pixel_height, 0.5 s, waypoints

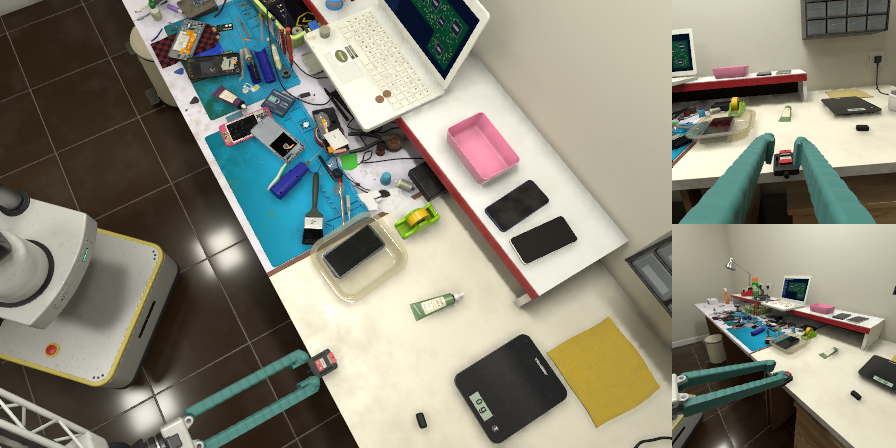R -59 1114 75, 83 28 47, 43 19 -88, 33. Camera 1179, 1 93 36, 100 -1 0

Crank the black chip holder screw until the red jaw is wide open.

R287379055589516535500
